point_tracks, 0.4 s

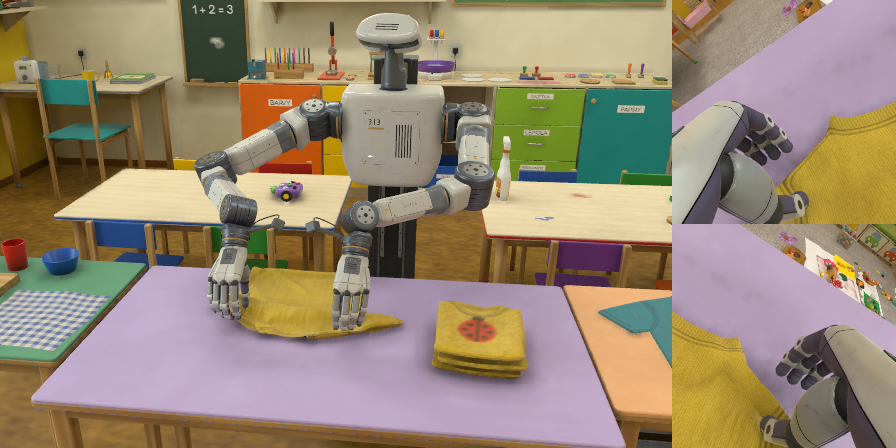R -215 189 1465, 11 94 33, -24 35 -91, 41, tips 15 19 124, 21 75 125, 4 75 126, -13 76 121, -28 78 109. L 9 204 1417, -10 93 36, 9 -36 93, 41, tips 15 -19 125, 21 -75 126, 4 -75 125, -13 -76 121, -28 -78 109. Camera 752, -1 -93 -37
0: (231.0, 258.0, 1.426)
1: (244.5, 300.8, 1.493)
2: (234.2, 313.4, 1.437)
3: (0.015, 0.019, 0.124)
4: (0.021, 0.075, 0.125)
5: (0.004, 0.075, 0.126)
6: (-0.013, 0.076, 0.121)
7: (-0.028, 0.078, 0.109)
10: (344.7, 266.7, 1.373)
11: (340.3, 309.6, 1.445)
12: (337.8, 323.4, 1.388)
13: (0.015, -0.019, 0.125)
14: (0.021, -0.075, 0.126)
15: (0.004, -0.075, 0.125)
16: (-0.013, -0.076, 0.121)
17: (-0.028, -0.078, 0.109)

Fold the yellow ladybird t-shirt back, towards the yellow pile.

0: (231.4, 270.0, 1.433)
1: (245.3, 311.9, 1.500)
2: (234.5, 325.0, 1.445)
4: (0.021, 0.076, 0.125)
10: (344.4, 279.5, 1.380)
11: (339.6, 321.1, 1.453)
12: (337.6, 335.6, 1.396)
